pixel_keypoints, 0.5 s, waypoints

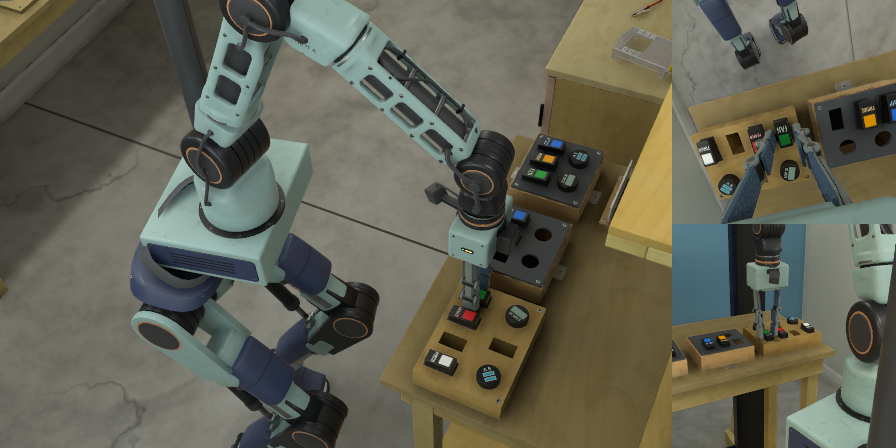R 218 100 1323, 9 63 77, 47 -71 53, 31. Camera 1165, -9 -63 -77

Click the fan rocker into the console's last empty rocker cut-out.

R641523500636601507641587494
